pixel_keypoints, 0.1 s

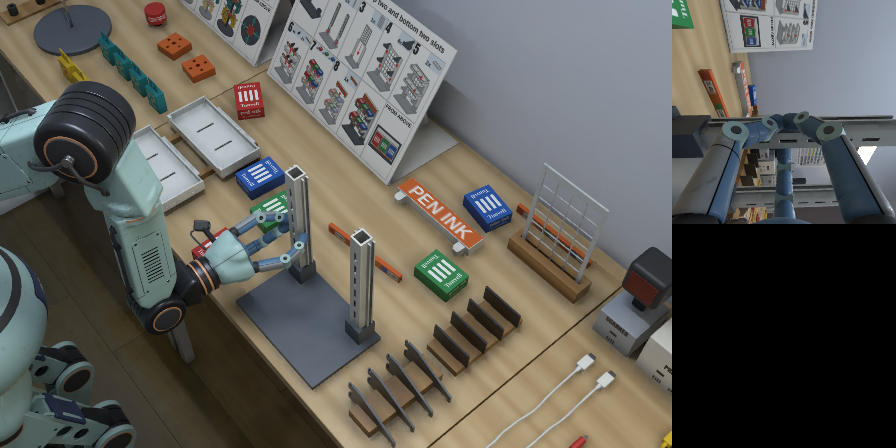R -82 3 1359, 80 -49 34, 27 -21 -94, 17, tips 0 -7 146, 6 1 145, -31 18 147. Base. Camera 2062, -1 -62 -79

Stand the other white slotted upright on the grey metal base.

R391557502449505497452500507t500516490i480491486m525485490 B500500500
